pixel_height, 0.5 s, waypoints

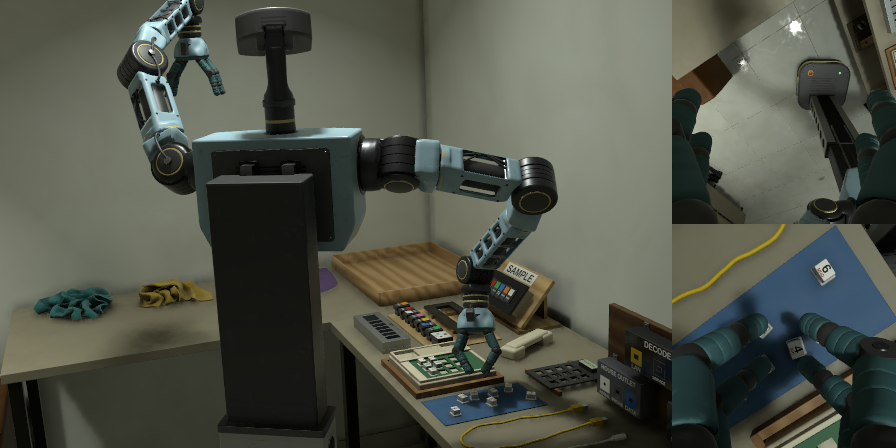R 276 751 1750, -6 91 -41, -96 6 28, 21, tips 19 -19 131, 19 18 131, -19 18 131, -19 -18 131. L -369 126 2154, 0 100 0, 98 0 -22, 112, tips 19 66 131, 19 -66 131, -19 -66 131, -19 66 131. Base. Camera 836, -1 22 97, 100 6 0

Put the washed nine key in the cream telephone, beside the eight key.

R495383060504411507499i500500500m500500501r500500500 L194090710500500500500 B500500500
